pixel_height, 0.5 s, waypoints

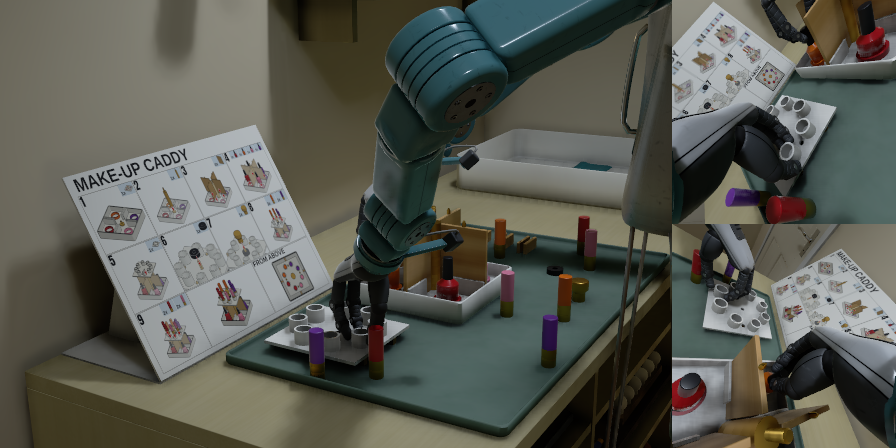R 72 467 1438, 1 100 -1, -96 0 -29, 8, tips 15 34 125, 24 56 126, 6 59 125. L 23 518 1222, 0 100 0, 57 0 -82, 26, tips 15 -25 124, 24 -65 125, 6 -66 126. Base. Camera 562, -1 28 96, 100 2 0

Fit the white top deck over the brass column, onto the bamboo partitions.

R388246095500500500492t500506499i499497498m500498499 L361331044500500500478t501483496i499510498m500510497
